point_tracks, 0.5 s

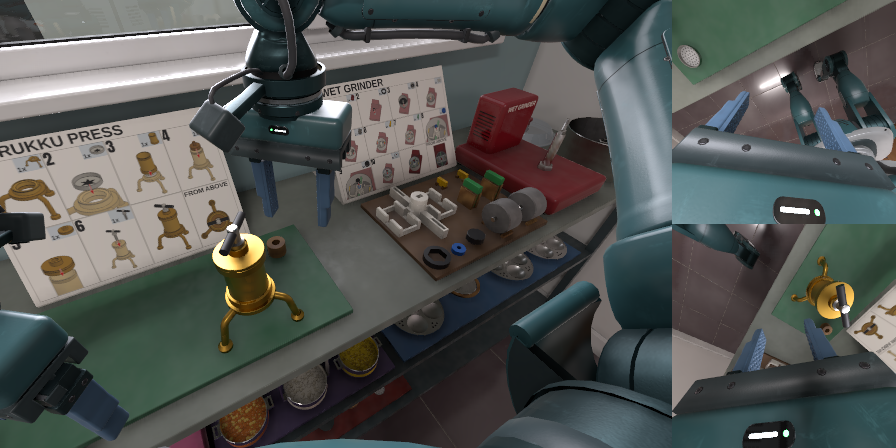R -45 -17 359, -1 75 66, -97 -18 18, 54. L -234 157 259, 0 76 65, 99 9 -11, 92. Base. Camera 514, 0 -75 -66
0: (286.4, 103.9, 0.279)
1: (327.1, 213.5, 0.352)
2: (266.2, 202.7, 0.365)
10: (-67.7, 336.0, 0.181)
11: (115.4, 421.6, 0.253)
12: (-3.3, 400.1, 0.265)
base: (0.000, 0.000, 0.000)

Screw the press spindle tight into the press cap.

0: (340.5, 111.8, 0.264)
1: (383.9, 226.7, 0.334)
2: (296.0, 211.6, 0.352)
10: (-67.3, 336.1, 0.181)
11: (115.4, 421.7, 0.253)
12: (-3.3, 400.1, 0.265)
